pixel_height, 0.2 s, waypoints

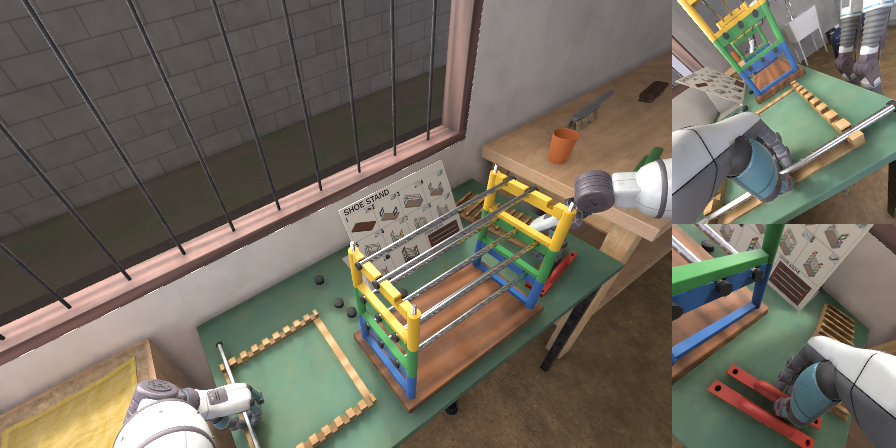R 539 864 715, 23 94 -26, -62 34 70, 8, tips 22 43 153, 33 72 155, 9 72 154. L -339 892 305, 2 100 1, -86 3 -52, 9, tips 22 -43 153, 34 -73 155, 10 -73 155. Base. Camera 918, -9 67 74, 99 13 0

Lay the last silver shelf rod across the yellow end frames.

R548254054500500500492t501511497i499496498m500495498 L241413059501500500491t501487496i499505498m499505498 B500500500
